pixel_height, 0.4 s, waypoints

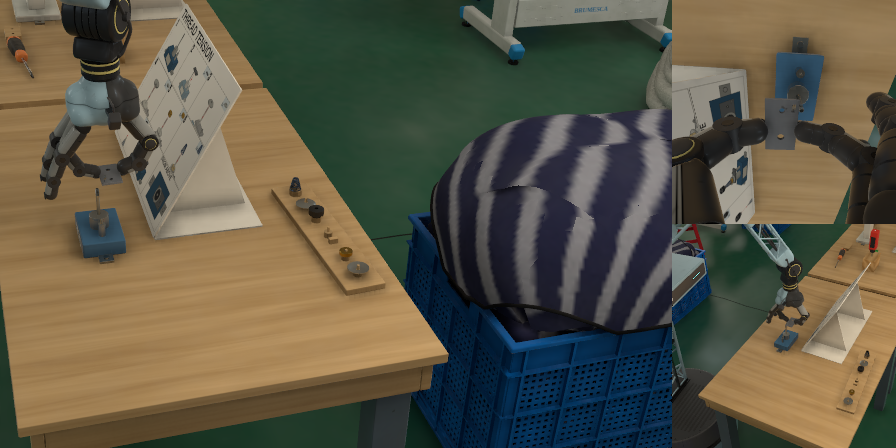R -329 832 1521, 0 100 1, -94 1 -33, 26, tips 0 -28 158, 30 95 176, 0 21 161, -30 95 176. Camera 952, 3 51 86, 100 -6 0

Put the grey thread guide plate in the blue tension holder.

R096186109500501501485t500507497i500500500m500492496r500500500
